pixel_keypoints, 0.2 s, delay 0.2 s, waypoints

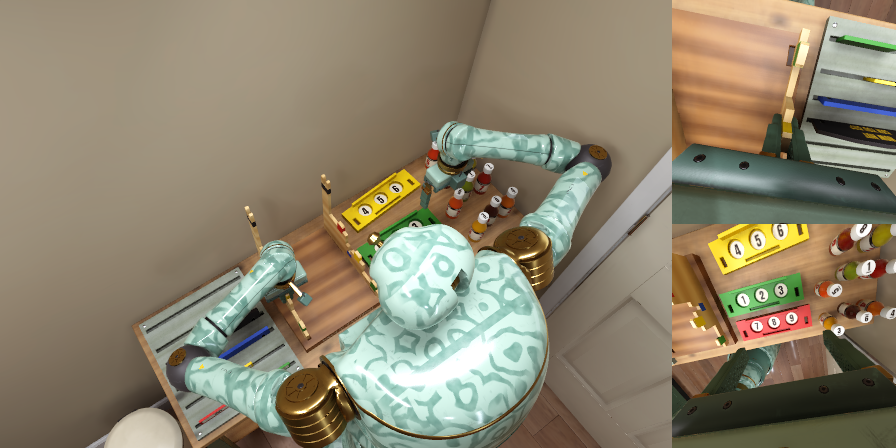R 270 -79 1350, 0 50 87, 83 -48 28, 104. L -127 187 1367, 1 50 87, -86 44 -25, 9. Base. Camera 2168, -1 -49 -87

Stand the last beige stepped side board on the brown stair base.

R613411500585471500623436500 L446582509448612509454607508 B500500500
